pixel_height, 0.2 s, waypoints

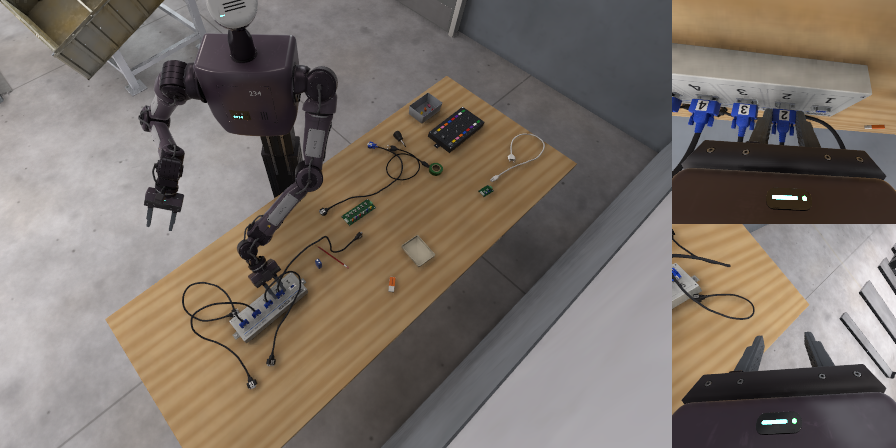R -611 1150 626, -35 77 -54, -91 -41 1, 58. L -245 1439 485, 49 68 -54, 74 1 67, 33. Base. Camera 1505, -2 88 48, 100 2 0

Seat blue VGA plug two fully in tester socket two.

R159224355500500500500 L278292055501501501467 B500500500
